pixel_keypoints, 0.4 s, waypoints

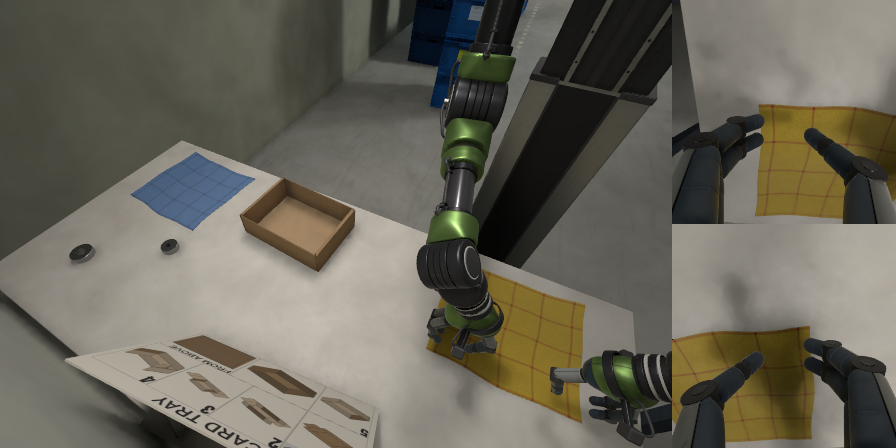R 240 235 621, 2 65 76, -87 -36 33, 43, tips 0 -31 145, 12 30 146, -12 30 147. L 432 310 550, 1 66 75, -88 -35 32, 43, tips 0 31 145, 12 -29 146, -12 -30 147. Base. Camera 693, -2 -66 -76

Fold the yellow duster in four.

R632652564631698555599676555t500500500i500500500m500500500 L766741579708752565744778569t500499500i500501500m500501500 B500500500
